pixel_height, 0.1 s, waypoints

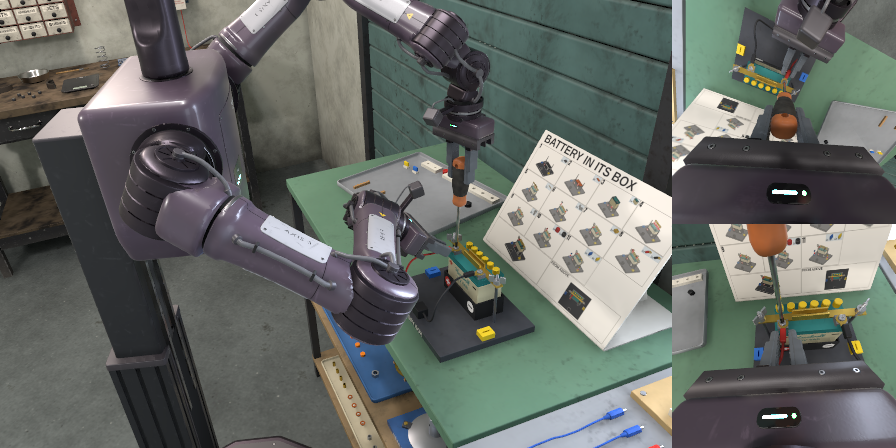R 162 678 976, 74 62 26, 33 0 -94, 13. L 200 518 992, 0 100 0, -60 0 80, 31. Base. Camera 814, -4 52 85, 100 8 0

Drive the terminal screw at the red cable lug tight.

R441247136500498500499 L459171299500437500491 B500500500
